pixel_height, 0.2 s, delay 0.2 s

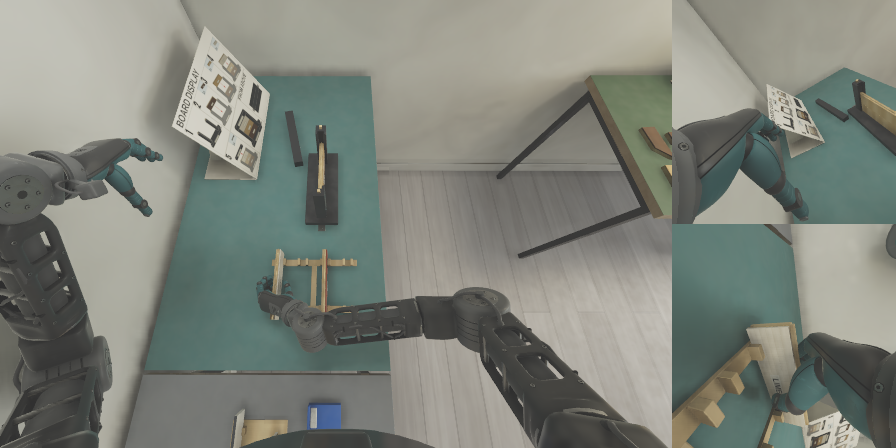R -171 756 106, -7 70 71, -100 -1 -9, 25, tips 15 27 124, 21 67 126, 4 67 125, -12 67 122. L -359 420 253, 5 100 6, 10 5 -99, 96, tips 15 12 123, 21 -106 124, 4 -106 125, -13 -107 122. Base. Camera 789, 0 93 37, 100 0 0

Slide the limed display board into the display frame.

R277284033500500500488t500504500i500492500m500492500r500492500 L149181370
